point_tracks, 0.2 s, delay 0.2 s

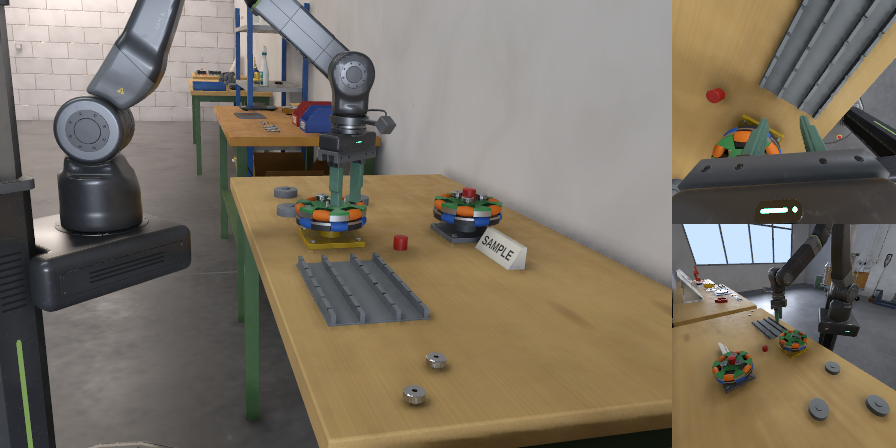R 18 -48 1138, -4 96 27, -64 19 -74, 44. Base. Camera 388, 3 -96 -27
0: (347.6, 131.9, 1.105)
1: (355.5, 194.3, 1.162)
2: (333.5, 199.7, 1.114)
base: (0.000, 0.000, 0.000)

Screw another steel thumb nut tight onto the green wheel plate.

0: (365.7, 146.9, 1.015)
1: (366.5, 212.7, 1.077)
2: (357.8, 221.9, 1.018)
